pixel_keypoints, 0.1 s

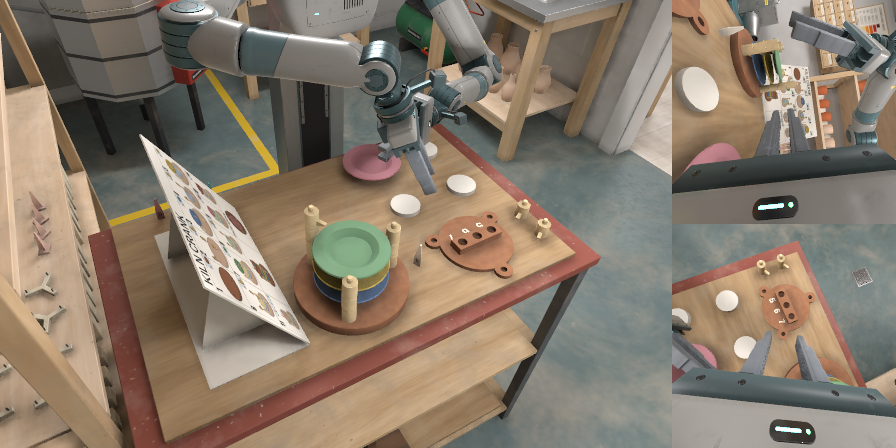R 183 -89 981, 44 66 61, -7 70 -71, 44. L 112 -164 1122, -63 59 -51, -4 -68 -73, 15. Base. Camera 1640, -1 -71 -70

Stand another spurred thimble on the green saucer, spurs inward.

R604355517619407517625436517 L576353500 B500500500
